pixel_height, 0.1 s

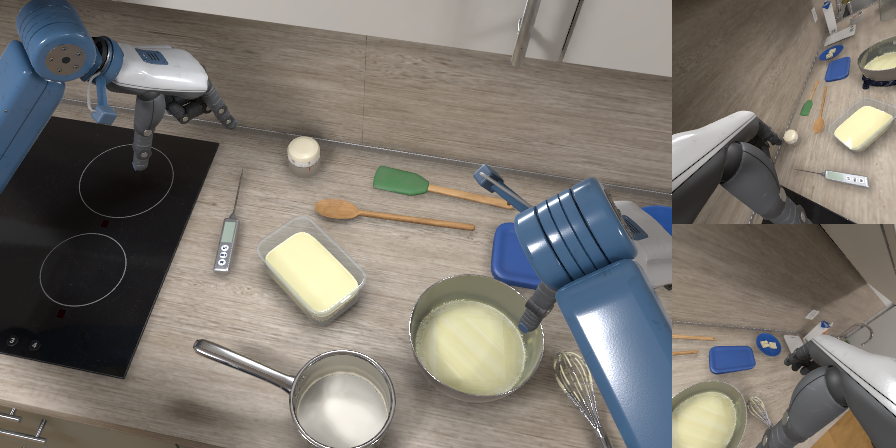R 299 750 418, 0 100 0, 84 0 54, 136, tips 21 -15 175, 30 148 177, 6 149 178, -18 150 173, -40 147 146. L -241 831 735, 0 100 0, -84 0 -55, 97, tips 21 16 175, 22 -143 178, 9 -61 107, -15 -57 95, -30 -54 89. Camera 1056, 0 82 57, 100 0 0

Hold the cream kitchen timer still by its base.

R579286306500500500499i497500500m500473498r500485502l500497502 L186138225500500500501t500500500i500495498m500500498r500500500l501498496
